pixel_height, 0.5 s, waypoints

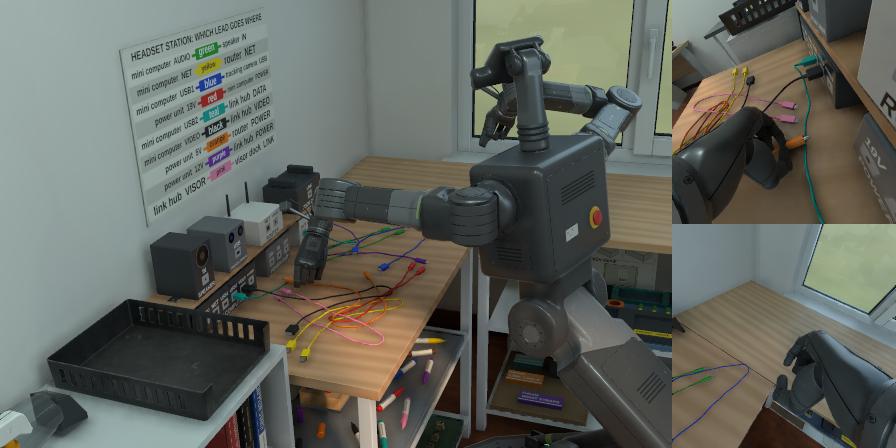R 361 639 2068, -40 91 8, 20 0 98, 6, tips 17 32 107, 18 62 108, 7 43 74, -10 40 66, -21 39 60. L -146 909 1808, -25 97 4, 15 0 99, 0, tips 17 -39 106, 19 -52 107, 7 -43 65, -9 -40 57, -21 -40 52. Base. Camera 907, -2 38 92, 100 6 0

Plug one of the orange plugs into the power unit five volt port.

R480145267500500500501t500499500i500500500m500500500r500500500l500500500 L299270034506505502500t502488493i502512493m500499502r499499502l500499502 B500500500
